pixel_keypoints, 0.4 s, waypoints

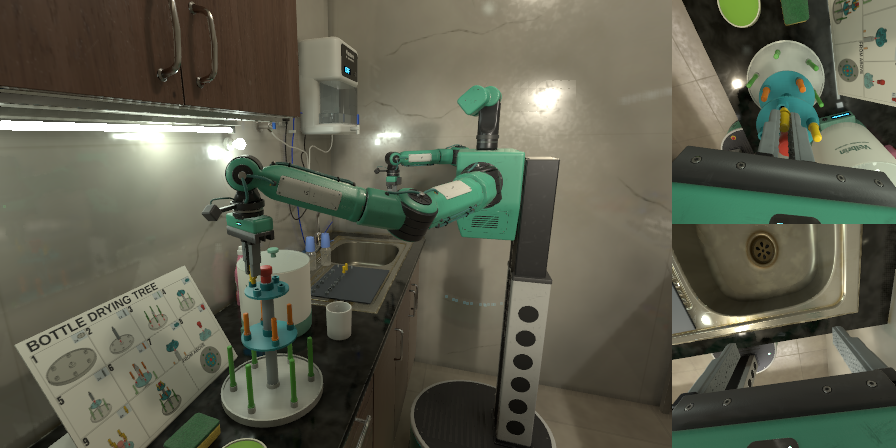R 298 -134 1906, 2 97 23, 35 -22 91, 110. L -181 98 783, 2 97 24, -71 -16 68, 10. Base. Camera 609, -2 -97 -23

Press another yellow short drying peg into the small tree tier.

R555427500552464500557458500 L416498512418575506422579515 B500500500
